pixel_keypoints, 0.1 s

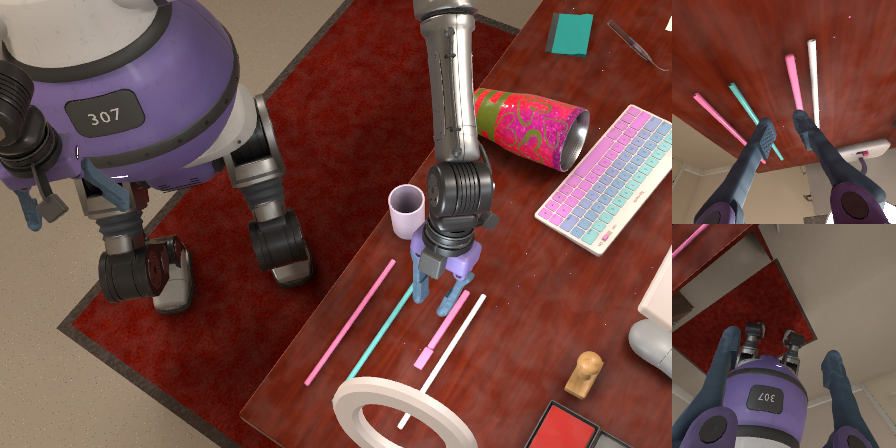R -329 -20 970, 13 51 85, -98 22 2, 100. L 142 108 1108, -7 73 68, 81 44 -39, 24. Camera 1073, -13 -51 -85

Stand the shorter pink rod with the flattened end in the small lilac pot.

R199393500 L614516499610614500588596498
